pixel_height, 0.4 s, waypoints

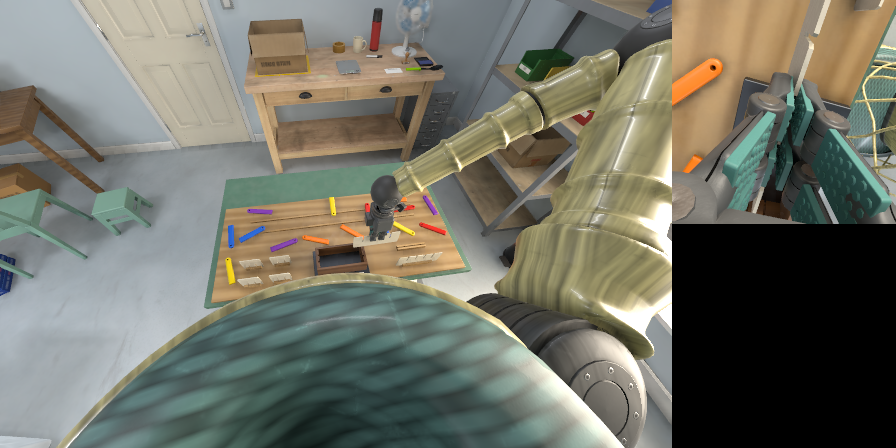R 144 682 401, 4 100 0, 14 0 -99, 2. Base. Head -15 57. Camera 849, 0 83 55, 100 0 0

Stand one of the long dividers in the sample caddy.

R339242163500500499498 B500500500
